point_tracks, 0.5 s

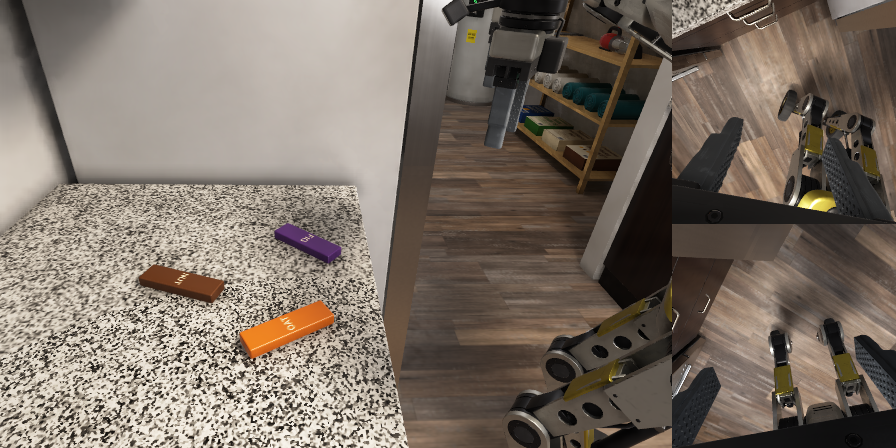R 317 -280 814, -3 85 52, 67 -37 65, 110. L 214 -122 555, -3 85 52, 53 -43 73, 66. Camera 416, 3 -85 -52
0: (519.5, 3.4, 0.752)
1: (487.9, 79.7, 0.772)
2: (516.8, 69.8, 0.856)
10: (526.0, 26.6, 0.492)
11: (509.4, 119.9, 0.586)
12: (492.6, 137.7, 0.524)

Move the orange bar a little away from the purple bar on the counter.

0: (519.4, 3.4, 0.751)
1: (487.8, 79.8, 0.772)
2: (516.7, 69.8, 0.856)
10: (447.9, 93.4, 0.490)
11: (431.8, 174.2, 0.589)
12: (432.2, 203.6, 0.517)
